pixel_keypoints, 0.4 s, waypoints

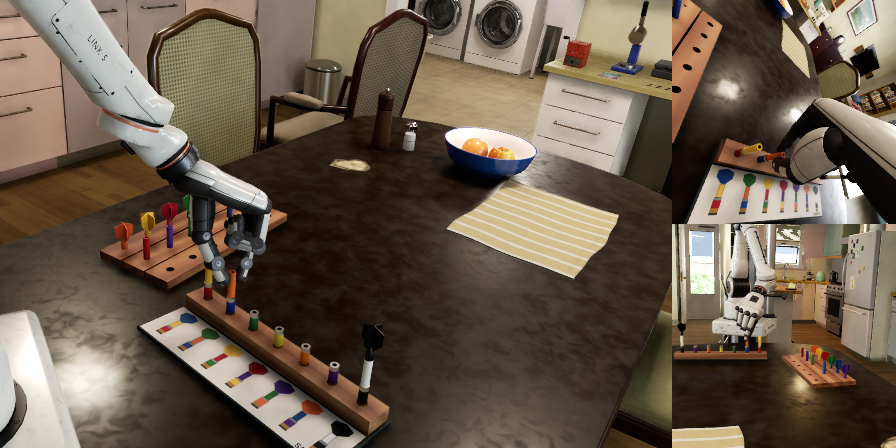R -162 76 1038, 3 97 24, 85 -15 50, 0, tips 21 49 176, 23 78 178, 9 64 90, -14 60 80, -31 59 73. Camera 659, 11 -89 -45

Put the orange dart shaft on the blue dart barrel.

R392457498390570497404566500t500498500i500503500m500499500r500500500l501499500
